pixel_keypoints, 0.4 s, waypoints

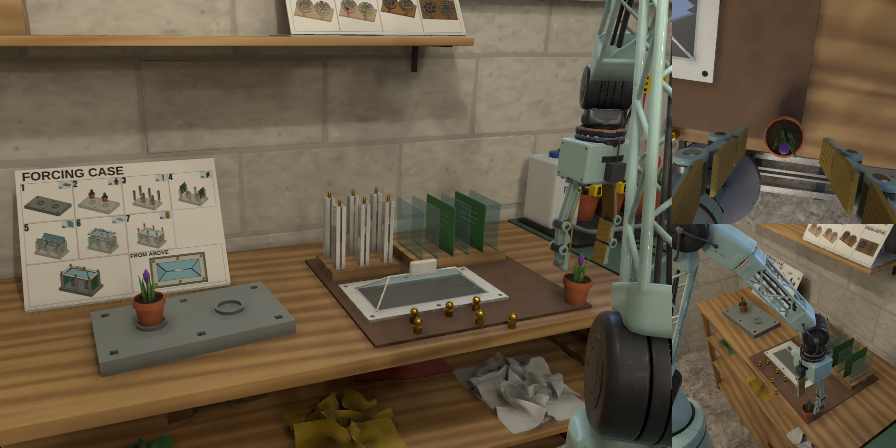R 508 64 1187, -1 95 31, 94 -10 33, 89. Camera 550, 1 -95 -32

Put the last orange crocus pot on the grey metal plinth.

R748494512719580513761570512
